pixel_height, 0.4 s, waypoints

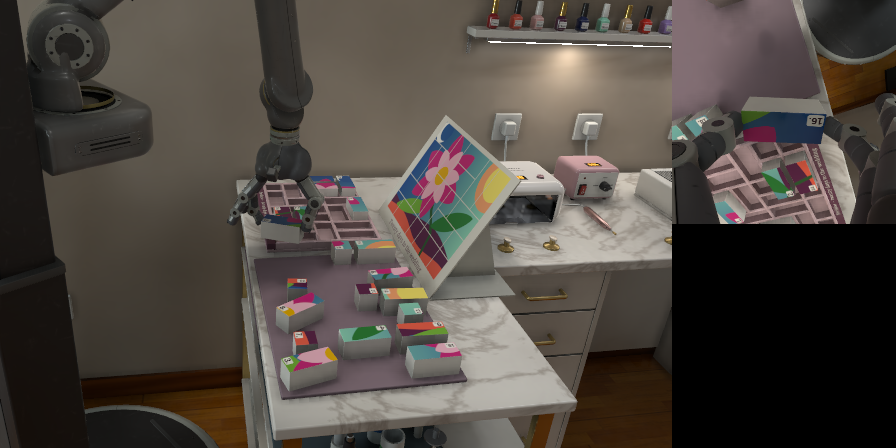R -76 605 1231, 0 100 1, -97 0 23, 81, tips 0 -54 176, 30 100 174, 0 50 178, -30 100 174. Base. Camera 717, 3 44 90, 100 -6 0

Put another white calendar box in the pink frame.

R285198114499537500485t500507500i500496502m500490499r500495501 B501500500
